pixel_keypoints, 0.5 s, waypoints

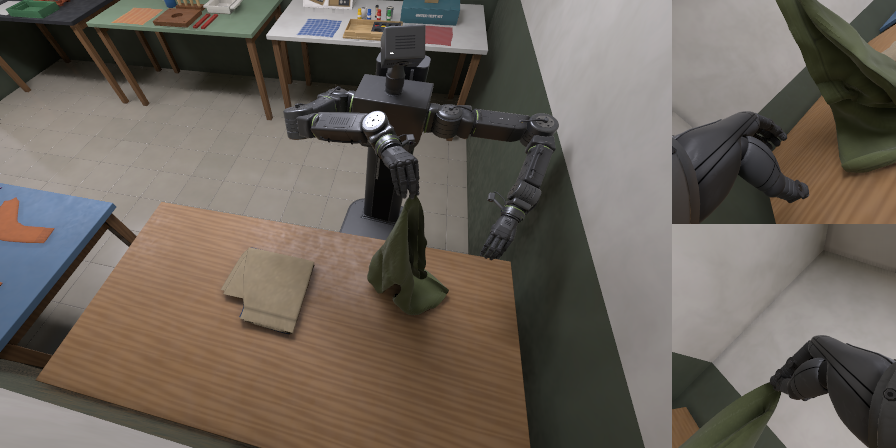R 178 -73 692, 25 97 7, 15 3 -99, 0, tips 12 37 104, 20 37 104, 4 44 107, -11 38 102, -23 40 92. L 472 79 951, -24 82 52, 54 -33 78, 61, tips 13 -2 105, 18 -76 105, 4 -76 105, -11 -76 102, -23 -76 91. Base. Camera 1045, -4 -57 -82

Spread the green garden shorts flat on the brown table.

R564374500t503519491i496492496m500490495r500500500 L668489500650530496646543504t500500500i500500500m500500500r500500500l499499499 B500500500
